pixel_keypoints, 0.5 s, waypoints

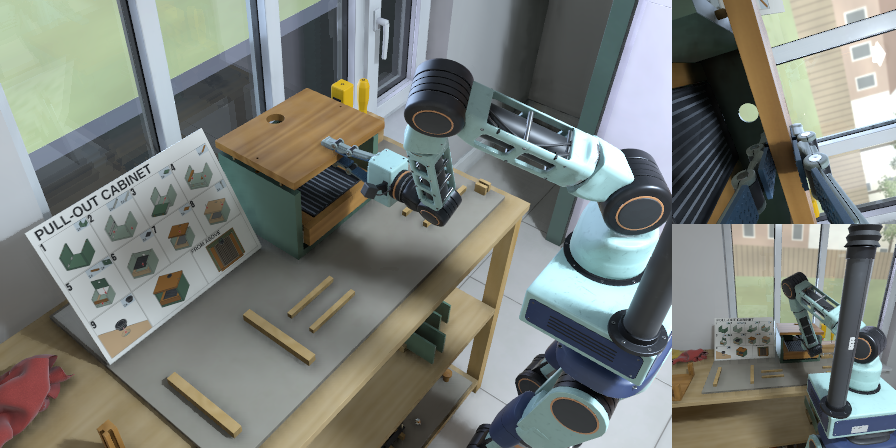R -9 -160 1478, -76 -43 49, 0 -75 -67, 18. Base. Camera 1119, 0 -73 -68

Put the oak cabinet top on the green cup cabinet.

R538421502495392495495380503
